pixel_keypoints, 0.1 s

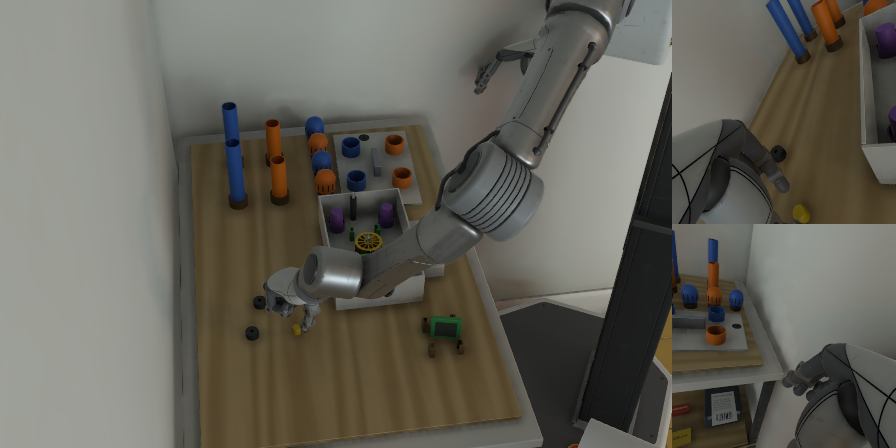R 378 -287 2050, -16 89 43, -87 -34 36, 104, tips 9 -10 133, 25 112 135, 7 113 135, -11 113 131. L -71 167 1639, 1 73 68, 72 47 -52, 18, tips 15 -27 134, 17 -75 135, 7 -47 80, -11 -43 71. Base. Camera 2079, -1 -74 -68

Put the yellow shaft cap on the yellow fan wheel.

R680229500693319500642296500t500500500i500500500m500500500r500500500 L456573505466649505453636503t501496500i500505500m500500499r500500500 B500500500
